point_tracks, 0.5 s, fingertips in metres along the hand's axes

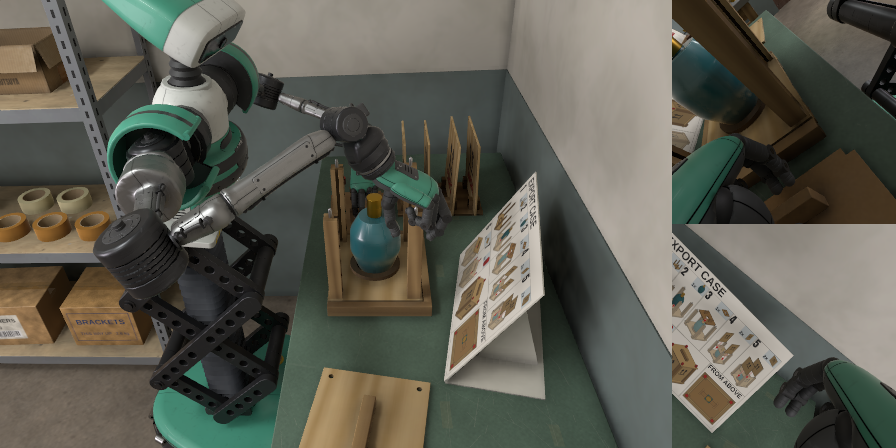R 126 9 892, 5 82 57, 100 -1 -9, 41, tips 15 19 124, 24 74 125, 6 74 126, -10 41 66, -21 40 59. L 65 -44 1549, 6 82 57, 2 -57 82, 35, tips 15 -22 124, 24 -72 125, 6 -72 125, -10 -40 66, -22 -39 60. Base. Camera 899, -6 -82 -57
0: (414.2, 163.5, 0.824)
1: (393.5, 228.6, 0.894)
2: (431.0, 228.4, 0.889)
3 thumb: (0.015, 0.019, 0.124)
4 index: (0.024, 0.074, 0.125)
5 middle: (0.006, 0.074, 0.126)
6 ring: (-0.010, 0.041, 0.066)
7 little: (-0.021, 0.040, 0.059)
10: (356.4, 170.5, 1.480)
11: (357.8, 202.3, 1.571)
12: (358.1, 212.9, 1.526)
13 thumb: (0.015, -0.022, 0.124)
14 index: (0.024, -0.072, 0.125)
15 middle: (0.006, -0.072, 0.125)
16 ring: (-0.010, -0.040, 0.066)
17 little: (-0.022, -0.039, 0.060)
base: (0.000, 0.000, 0.000)

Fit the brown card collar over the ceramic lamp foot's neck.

0: (414.2, 163.4, 0.824)
1: (393.4, 228.6, 0.894)
2: (431.0, 228.4, 0.889)
5 middle: (0.006, 0.075, 0.126)
6 ring: (-0.010, 0.041, 0.065)
10: (356.7, 175.5, 1.489)
11: (358.1, 208.0, 1.575)
12: (358.4, 216.2, 1.540)
13 thumb: (0.015, -0.027, 0.124)
14 index: (0.024, -0.064, 0.125)
15 middle: (0.006, -0.064, 0.125)
17 little: (-0.021, -0.039, 0.060)
